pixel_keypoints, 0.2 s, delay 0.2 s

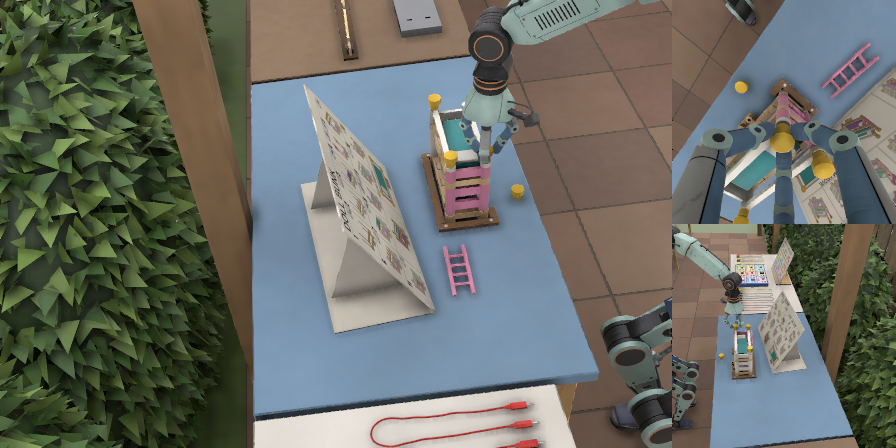R 286 -140 1473, 9 69 72, -95 27 -14, 20, tips 0 -19 146, 14 8 146, -17 9 146. Base. Camera 1164, -10 -70 -71

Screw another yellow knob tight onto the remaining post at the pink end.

R650314502653393496641387507t500511495i487493493m512491494 B500500500
